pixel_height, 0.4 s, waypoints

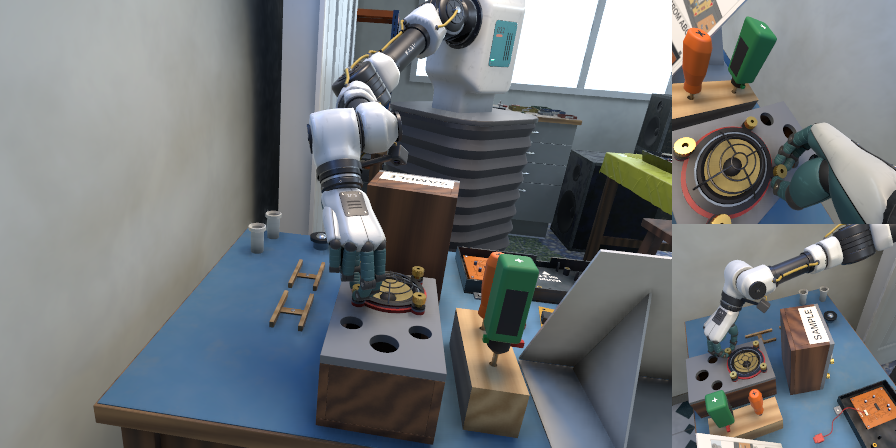R 55 318 577, 0 100 0, 34 0 -94, 14, tips 15 33 123, 24 62 124, 6 62 124, -10 40 66, -21 39 59. Base. Camera 456, 2 36 93, 100 -7 0

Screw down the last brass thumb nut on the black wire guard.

R359284139500559500491t500509498i499496499m499496499r500500497l500500497 B500500500
